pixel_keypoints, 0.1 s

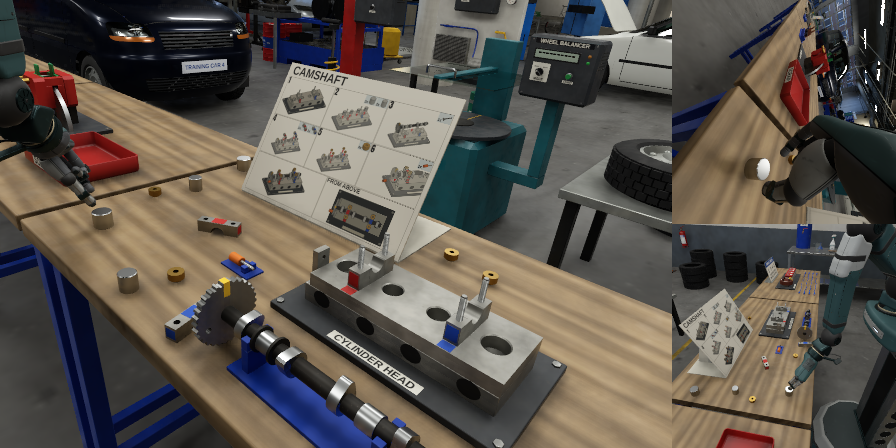R -433 -55 837, 34 73 59, -44 -43 79, 27, tips 15 18 124, 15 76 125, 6 44 74. Base. Camera 1279, 7 -89 -45

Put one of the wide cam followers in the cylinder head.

R205370501253462501253447501t500500500i500500500m500500500
